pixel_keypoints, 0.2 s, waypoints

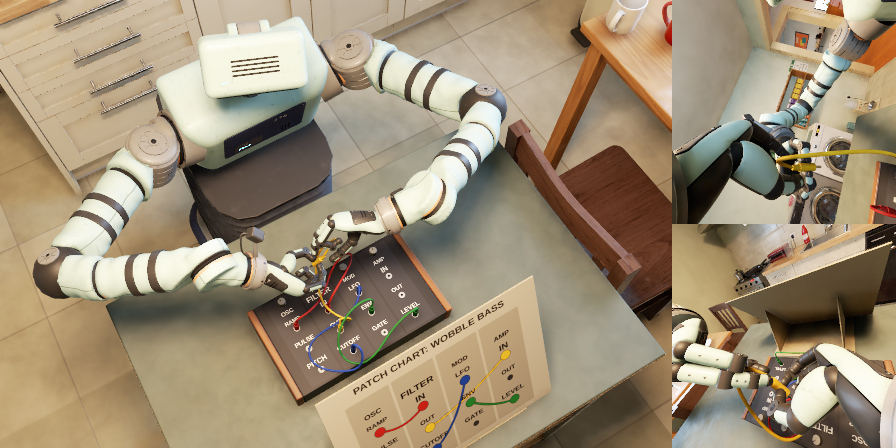R -29 65 1299, 63 -44 65, 57 82 0, 0, tips 14 29 90, 16 46 91, 5 37 53. L -18 51 1272, -50 75 44, 84 30 45, 12, tips 13 -22 104, 13 -57 105, 5 -37 62. Base. Camera 1414, -2 -45 -89

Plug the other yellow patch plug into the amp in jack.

R436605500480549500485559500t501506497i501494497m500500500 L523466502496550503478541501t500500500i500500499m500500499 B500500500
